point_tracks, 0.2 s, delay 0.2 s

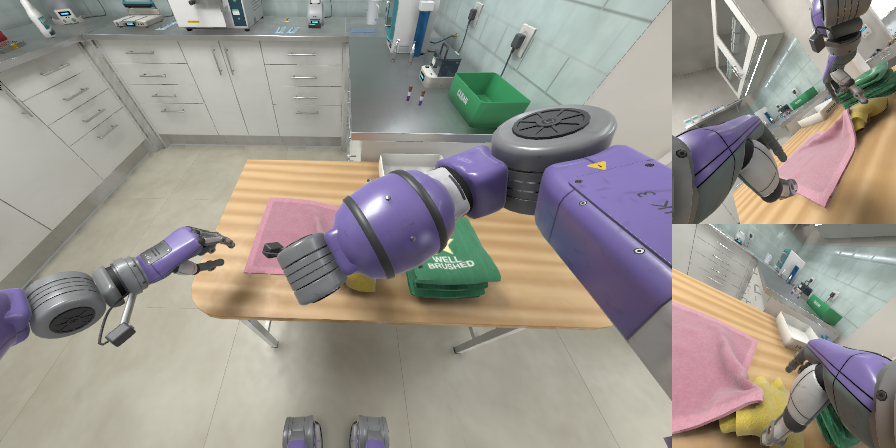R 25 66 492, 8 50 86, 50 -77 40, 60, tips 15 -4 124, 15 97 126, 7 44 74, -10 40 66. L -242 64 482, 37 17 91, -53 84 6, 16, tips 15 -25 124, 15 -69 125, 6 -44 74, -10 -40 66. Base. Head 0 52. Camera 1309, 0 -62 -78
0: (344.1, 226.3, 0.389)
1: (337.5, 268.7, 0.476)
2: (354.9, 238.7, 0.508)
3: (0.015, -0.004, 0.124)
4: (0.015, 0.097, 0.126)
5: (0.007, 0.044, 0.074)
6: (-0.010, 0.040, 0.066)
10: (163.0, 249.2, 0.372)
11: (218.5, 259.7, 0.483)
12: (227.0, 245.5, 0.481)
13: (0.015, -0.025, 0.124)
14: (0.015, -0.069, 0.125)
15: (0.006, -0.044, 0.074)
16: (-0.010, -0.040, 0.066)
base: (0.000, 0.000, 0.000)
head: (-0.002, 0.902)

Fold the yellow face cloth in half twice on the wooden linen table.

0: (345.1, 220.0, 0.367)
1: (339.8, 263.5, 0.458)
2: (356.2, 231.5, 0.487)
5: (0.007, 0.044, 0.075)
10: (163.0, 249.4, 0.373)
11: (218.5, 259.9, 0.483)
12: (227.1, 245.6, 0.481)
15: (0.006, -0.044, 0.073)
16: (-0.010, -0.041, 0.066)
